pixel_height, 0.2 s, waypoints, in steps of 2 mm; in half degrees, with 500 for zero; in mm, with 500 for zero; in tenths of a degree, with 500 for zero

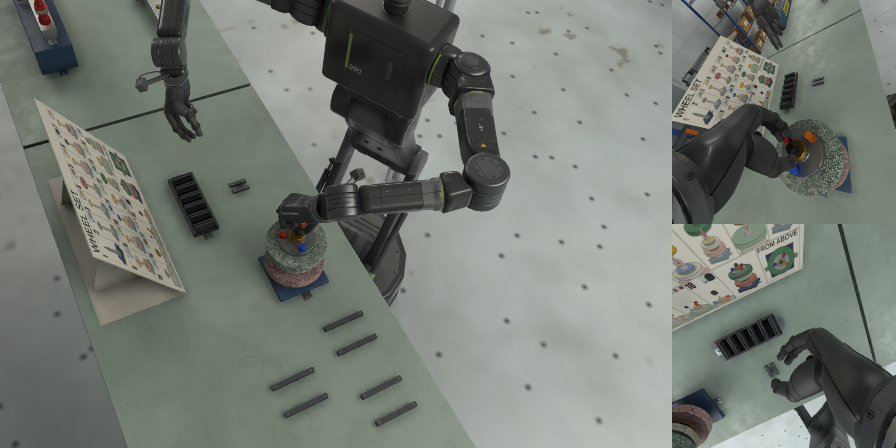R -228 1249 1103, 60 65 -46, -56 76 34, 30, tips 15 24 125, 24 69 125, 6 70 125, -10 40 66, -21 39 59. L 52 1225 825, 1 100 1, 85 0 -52, 28, tips 15 -25 124, 24 -68 126, 7 -68 125, -10 -40 65, -21 -39 59. Base. Camera 2294, 9 82 56, 99 -11 0

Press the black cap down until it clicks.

R193133523500500500500t500499500i500500500m500500501r500500500l500500500 L298222538499500501501t500500500i500500500m500500500r500500501l500500500 B500500500
